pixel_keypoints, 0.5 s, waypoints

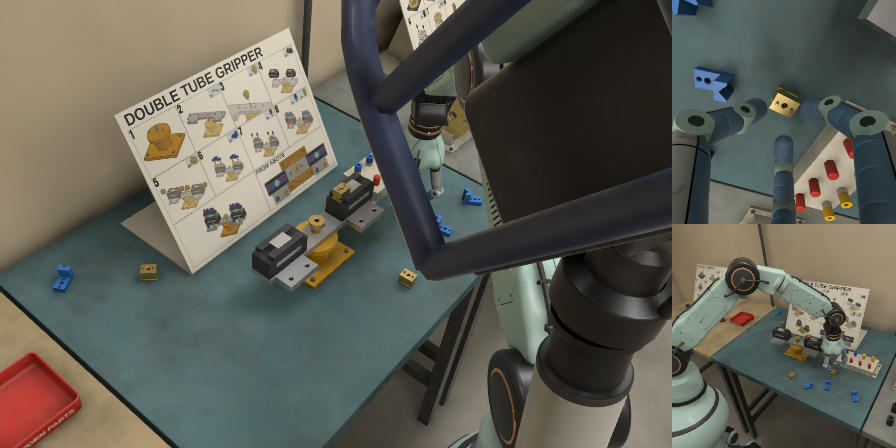R 146 -57 1288, -8 73 68, -72 -51 47, 33, tips 0 -25 147, 21 12 147, -22 12 146. Base. Camera 889, 8 -72 -69

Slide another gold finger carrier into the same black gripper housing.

R582401518580482519562464516t500500500i500500500m500500500 B500500500
